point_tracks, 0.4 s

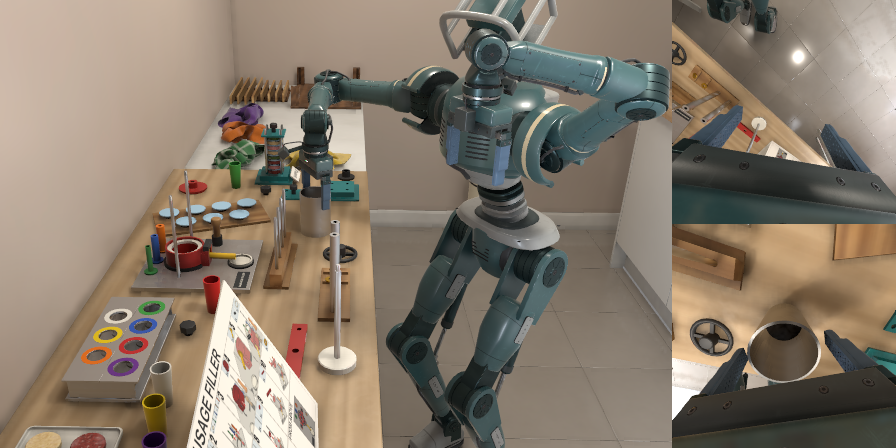R -54 -72 1820, 0 90 44, -45 -39 80, 107. L 249 -102 1222, -1 90 43, 53 37 -76, 110. Base. Camera 826, 1 -90 -43
0: (314.3, 153.8, 1.767)
1: (325.2, 204.9, 1.769)
2: (304.8, 187.8, 1.871)
10: (480.1, 101.1, 1.169)
11: (499.2, 178.1, 1.172)
12: (449.8, 155.7, 1.271)
base: (0.000, 0.000, 0.000)

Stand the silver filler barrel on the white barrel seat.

0: (314.3, 153.8, 1.767)
1: (320.4, 200.8, 1.792)
2: (309.3, 191.5, 1.847)
10: (480.0, 101.3, 1.170)
11: (499.1, 178.3, 1.172)
12: (449.7, 155.8, 1.271)
